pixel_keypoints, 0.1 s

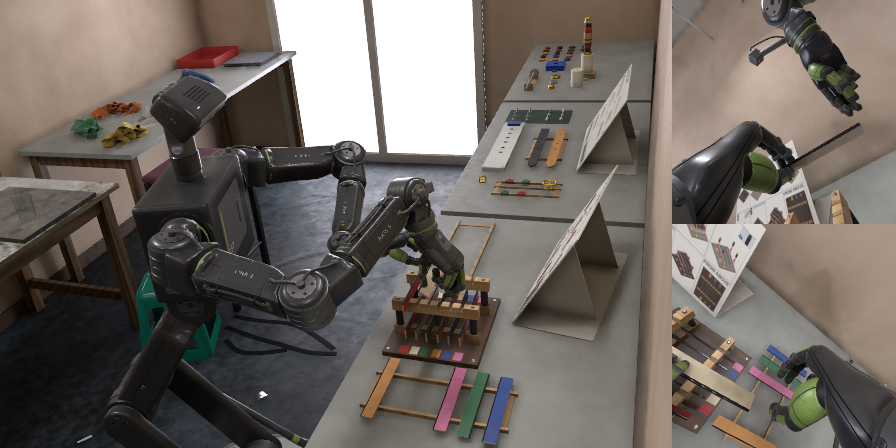R 210 130 1470, -16 82 54, 91 33 -23, 36, tips 15 21 124, 23 72 125, 6 72 125, -10 41 65, -22 40 58. L 220 85 1616, 86 50 -7, -38 74 56, 0, tips 15 -39 124, 24 -53 125, 7 -54 125, -9 -41 57, -21 -41 52. Base. Camera 1051, -13 -88 -45

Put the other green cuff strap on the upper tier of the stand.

R617558496594621495617633495t500501500i500500500m500500500r500499501l500499501 L553508503591559510596551509t501489497i498506497m499505498r499500500l500500499 B500500500
